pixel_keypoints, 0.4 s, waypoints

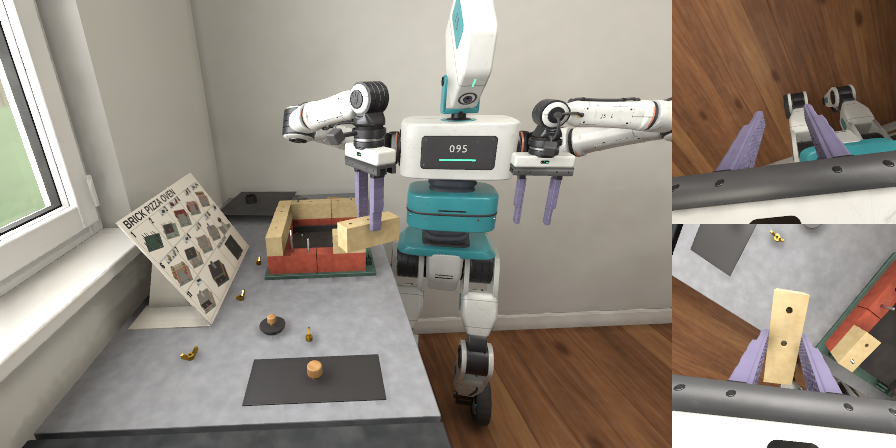R 73 -7 804, 3 93 37, -45 -32 83, 44. L 501 -14 926, 4 92 38, -97 -5 23, 59. Base. Camera 521, -3 -93 -37

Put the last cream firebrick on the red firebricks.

R533413499538498505526487494 L701422501677489501710491501 B507500368
